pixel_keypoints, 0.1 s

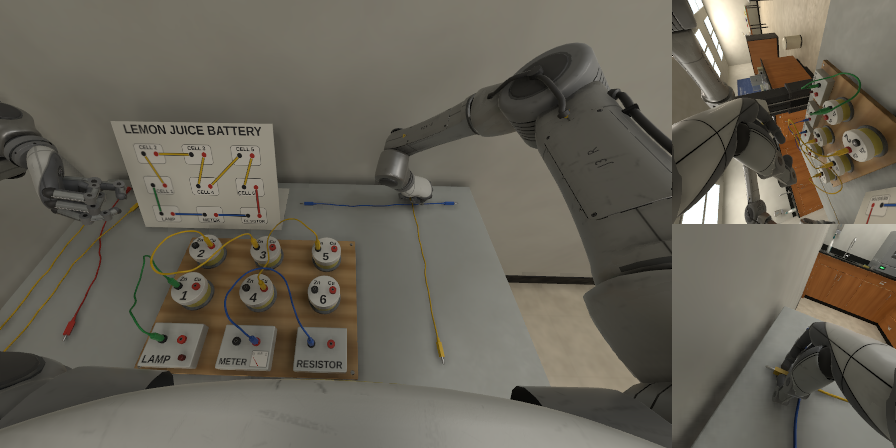R 255 -90 825, 1 31 95, 100 3 -2, 0, tips 18 39 121, 19 63 123, 7 47 75, -11 44 66. L -436 -42 493, 86 20 48, -14 -80 58, 10, tips 17 -32 122, 18 -70 124, 7 -47 80, -11 -43 72. Base. Camera 616, 0 -59 -81

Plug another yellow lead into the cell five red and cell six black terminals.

R585434500570459500576459500t500504499i500497499m500500500r500500500 L202444501290458504284478497t500502500i500499500m500500500r500500500 B500500500
